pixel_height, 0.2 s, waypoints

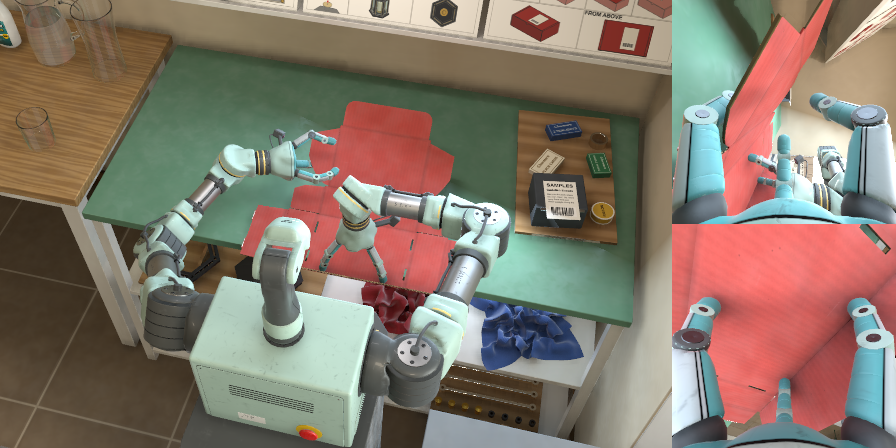R 26 1538 1104, 2 100 6, -24 6 -97, 142, tips 0 -82 146, 71 42 147, -71 42 146. L -35 1444 1333, 98 10 17, 1 -88 47, 67, tips 0 41 146, 38 -22 146, -34 -19 146. Base. Camera 1553, -1 79 62, 100 1 0

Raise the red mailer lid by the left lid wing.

R356258003490501502492t500500500i488495503m500497501 L326159134519512505506t500503500i500500500m496497500 B500500500
